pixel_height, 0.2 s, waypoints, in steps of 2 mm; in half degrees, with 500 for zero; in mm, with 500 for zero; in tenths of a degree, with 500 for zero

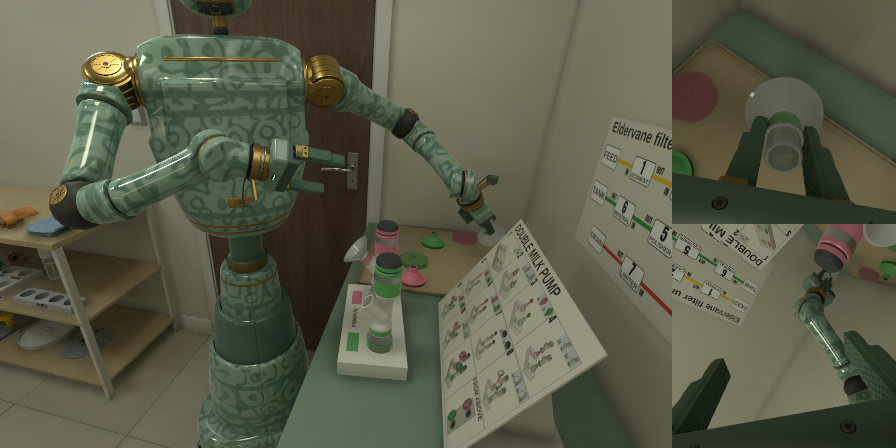R -17 185 658, 92 25 30, -39 68 63, 100. L 457 424 941, 59 75 31, 24 21 -95, 30. Base. Camera 1366, 0 40 91, 100 0 0

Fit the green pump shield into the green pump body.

R336172595500503499500 L488224481498498468494 B500500500
